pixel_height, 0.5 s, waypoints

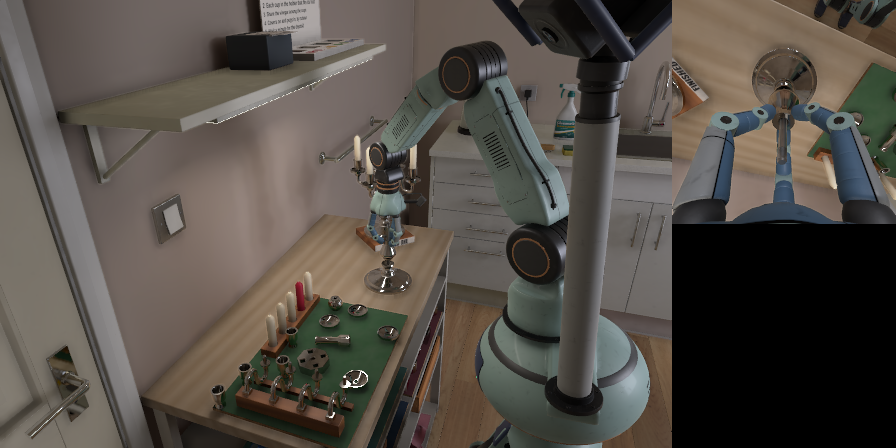R 119 634 1208, 1 100 1, -55 1 -84, 21, tips 0 -19 147, 16 9 146, -16 9 146. Base. Camera 775, -2 43 90, 100 4 0

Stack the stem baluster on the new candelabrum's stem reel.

R388244125500500500486t500517492i483488489m519488488 B500500500
